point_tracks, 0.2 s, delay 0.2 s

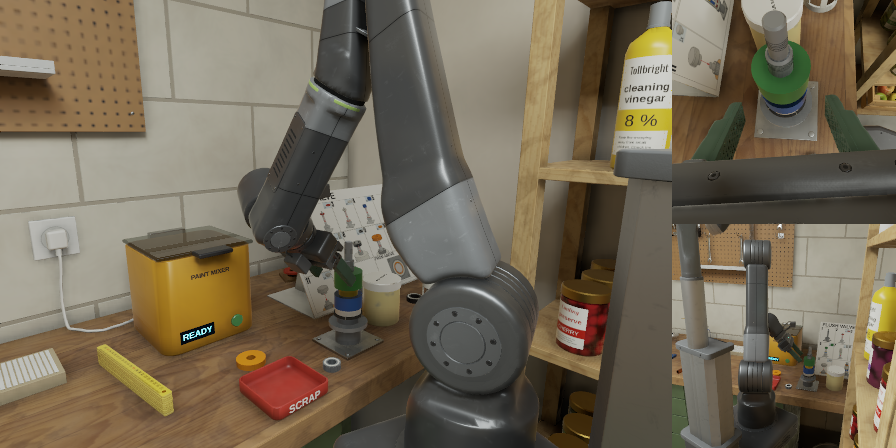R -7 94 777, 45 59 67, 77 13 -62, 71. Base. Camera 417, 0 -98 -21
0: (299.1, 236.9, 0.696)
1: (313.5, 268.4, 0.805)
2: (350.7, 278.4, 0.748)
base: (0.000, 0.000, 0.000)

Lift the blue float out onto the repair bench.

0: (314.0, 263.1, 0.735)
1: (326.0, 288.8, 0.846)
2: (362.2, 300.0, 0.789)
